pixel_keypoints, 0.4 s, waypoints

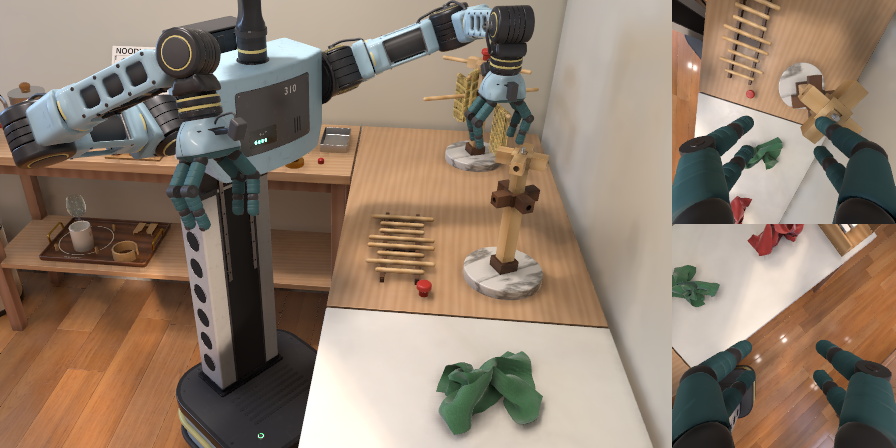R -161 -15 905, 16 97 19, -71 25 -66, 66, tips 19 -41 131, 19 41 131, -19 41 131, -19 -41 131. L 321 -176 1288, 1 85 52, 98 -11 18, 63, tips 19 40 131, 19 -39 131, -19 -42 132, -19 42 132. Base. Camera 897, 0 -85 -53

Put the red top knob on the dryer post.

R368357500410472501358494498i500501500m500500500r500500500 L613385529620464523593463535t500486500i500514500m500516499r500484499 B500500500
